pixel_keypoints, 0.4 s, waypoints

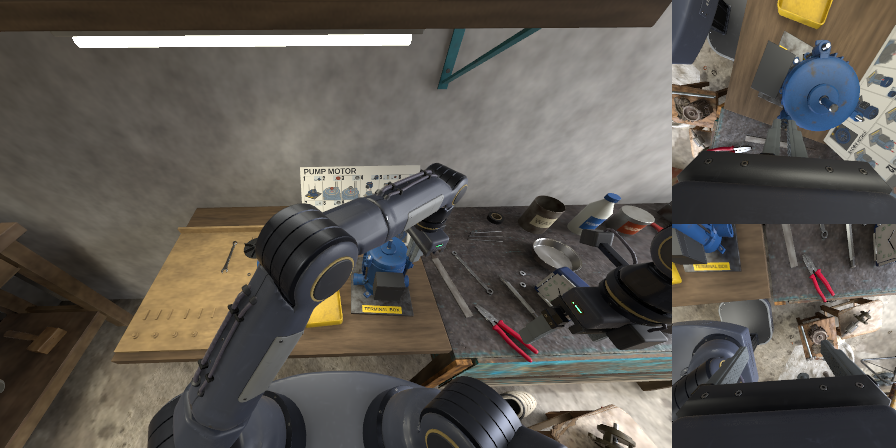R 372 181 383, 0 69 73, 100 -2 2, 104. L 201 80 607, 0 69 72, -32 -69 65, 9. Base. Camera 1575, 0 -69 -73

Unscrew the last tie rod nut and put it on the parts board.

R789614500 L589489476574534475579543484 B500500500
